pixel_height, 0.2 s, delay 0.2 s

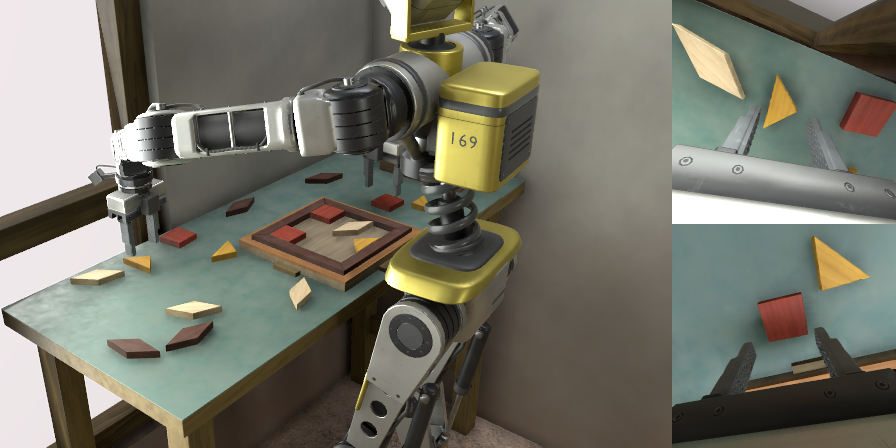R 115 728 1659, 0 100 -1, 76 0 -64, 70. L -381 731 1373, 0 100 1, 52 -1 86, 54. Base. Camera 782, 0 45 89, 100 -1 0

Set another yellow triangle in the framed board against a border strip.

R387185051500501500500 L141242050 B500500500
